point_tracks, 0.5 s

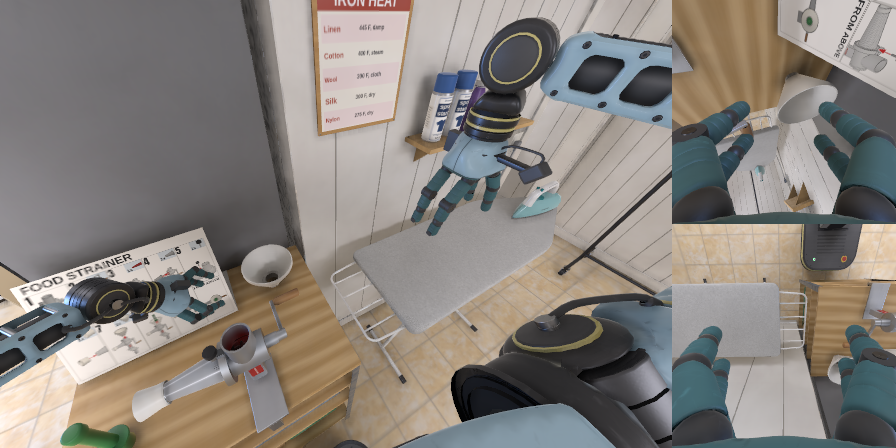R 205 -25 410, 0 74 67, -88 32 -35, 112, tips 19 -66 131, 19 66 131, -19 66 131, -19 -66 131. L -323 177 593, 31 23 92, -52 -77 37, 63, tips 19 40 131, 19 -40 131, -19 -40 131, -19 40 131. Base. Camera 747, 0 -74 -67
0: (480.4, 142.4, 0.330)
1: (476.9, 198.4, 0.433)
2: (423.9, 220.7, 0.387)
3: (0.019, -0.066, 0.131)
4: (0.019, 0.066, 0.131)
5: (-0.019, 0.066, 0.131)
6: (-0.019, -0.066, 0.131)
10: (160.7, 295.2, 0.483)
11: (202.8, 278.4, 0.609)
12: (213.3, 307.3, 0.578)
13: (0.019, 0.040, 0.131)
14: (0.019, -0.040, 0.131)
15: (-0.019, -0.040, 0.131)
16: (-0.019, 0.040, 0.131)
base: (0.000, 0.000, 0.000)

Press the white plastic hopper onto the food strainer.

0: (480.9, 142.5, 0.330)
1: (477.3, 198.5, 0.434)
2: (424.5, 220.7, 0.387)
10: (213.4, 267.6, 0.547)
11: (245.1, 257.5, 0.671)
12: (236.8, 287.2, 0.650)
